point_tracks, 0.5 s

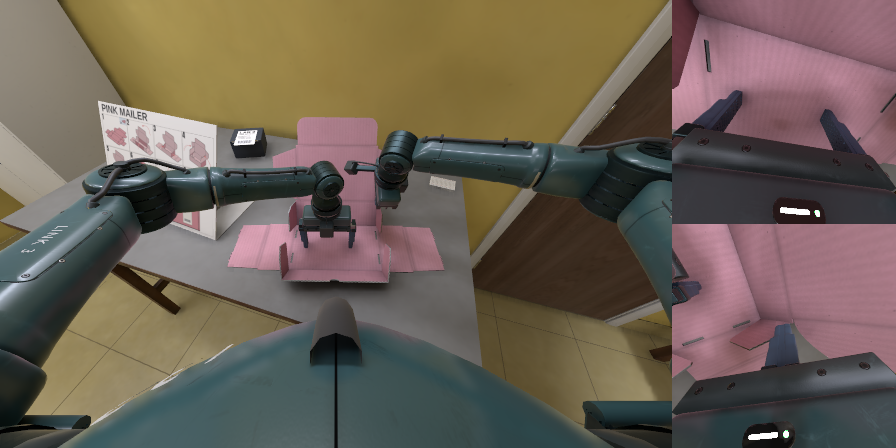R 117 -63 606, 1 32 95, 0 -95 32, 0. L -21 51 608, 0 67 74, 100 0 0, 110. Base. Head 0 48. Camera 1339, 0 -67 -74
0: (387.6, 177.0, 0.492)
1: (378.4, 203.1, 0.603)
2: (377.9, 196.4, 0.609)
10: (325.9, 210.4, 0.519)
11: (351.2, 242.0, 0.608)
12: (303.4, 241.8, 0.608)
base: (0.000, 0.000, 0.000)
head: (0.000, 0.836)

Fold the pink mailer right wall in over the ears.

0: (390.2, 201.7, 0.465)
1: (379.7, 220.6, 0.579)
2: (379.3, 213.2, 0.584)
10: (325.6, 215.1, 0.531)
11: (350.5, 245.5, 0.619)
12: (303.5, 245.5, 0.619)
